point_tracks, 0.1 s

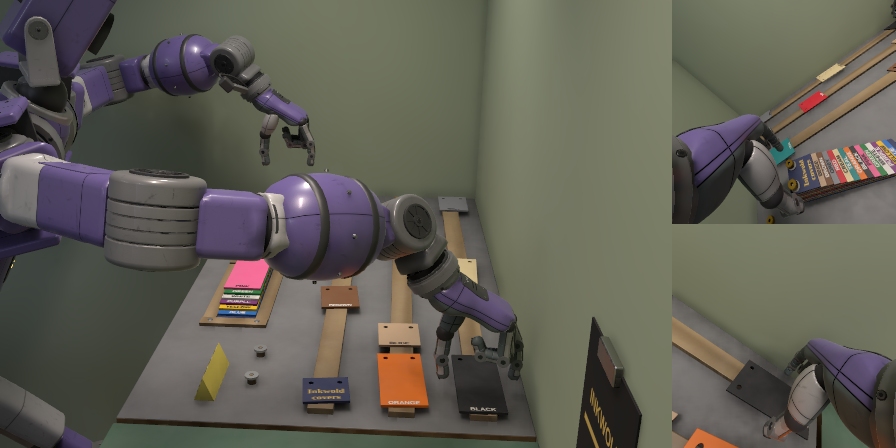R 180 183 1011, 1 94 35, 100 1 -7, 49, tips 15 3 125, 15 90 125, 6 43 74, -10 40 66. L -93 -127 1579, 0 94 35, -100 -2 7, 49, tips 15 -3 125, 15 -90 126, 6 -43 74, -10 -40 66. Base. Camera 558, 0 -94 -35
0: (482.8, 281.5, 0.968)
1: (450.3, 367.8, 1.013)
2: (505.7, 369.1, 1.008)
3: (0.015, 0.003, 0.125)
4: (0.015, 0.090, 0.125)
5: (0.006, 0.043, 0.074)
6: (-0.010, 0.040, 0.066)
10: (285.9, 97.6, 1.537)
11: (270.1, 158.0, 1.581)
12: (304.8, 158.5, 1.577)
13: (0.015, -0.003, 0.125)
14: (0.015, -0.090, 0.126)
15: (0.006, -0.043, 0.074)
16: (-0.010, -0.040, 0.066)
base: (0.000, 0.000, 0.000)

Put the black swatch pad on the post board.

0: (482.1, 282.2, 0.969)
1: (449.8, 368.4, 1.014)
2: (505.2, 369.7, 1.009)
5: (0.006, 0.044, 0.074)
6: (-0.010, 0.041, 0.066)
10: (285.9, 97.7, 1.537)
11: (270.0, 158.0, 1.581)
12: (305.0, 158.5, 1.577)
14: (0.015, -0.091, 0.126)
15: (0.006, -0.044, 0.074)
16: (-0.010, -0.040, 0.065)
